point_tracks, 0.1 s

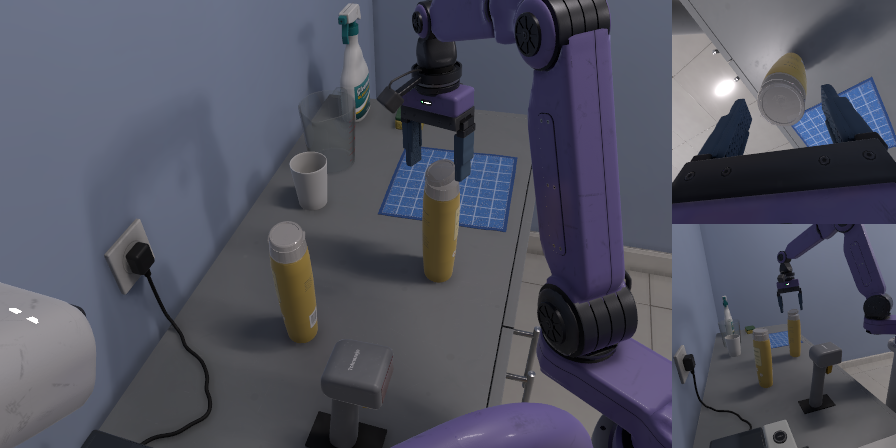R 154 -92 916, 10 82 56, -74 -31 60, 78. Camera 780, -8 -75 -66
0: (435.7, 86.9, 0.849)
1: (464.4, 170.5, 0.886)
2: (410.4, 154.2, 0.945)

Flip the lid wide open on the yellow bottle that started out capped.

0: (451.1, 84.2, 0.860)
1: (460.6, 174.0, 0.883)
2: (414.2, 150.9, 0.949)
